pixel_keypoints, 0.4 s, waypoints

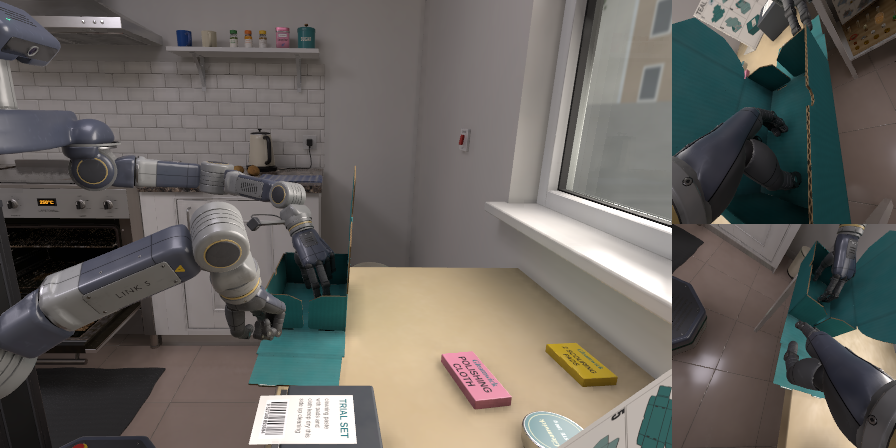R -142 209 632, -5 99 11, 25 -9 97, 50, tips 28 83 88, 27 144 97, 4 153 101, -10 37 59, -21 37 55. L -50 154 931, 15 94 31, -43 -22 88, 67, tips 14 -6 124, 24 -87 125, 7 -89 125, -9 -40 64, -21 -39 58. Base. Camera 1231, 1 -97 -26

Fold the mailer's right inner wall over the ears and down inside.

R359619438348748469384707467t500500500i500501499m500500501r500499500l501500500 L470531502471589507486613502t501500500i499499501m500500500r500500499l500500500 B500500500
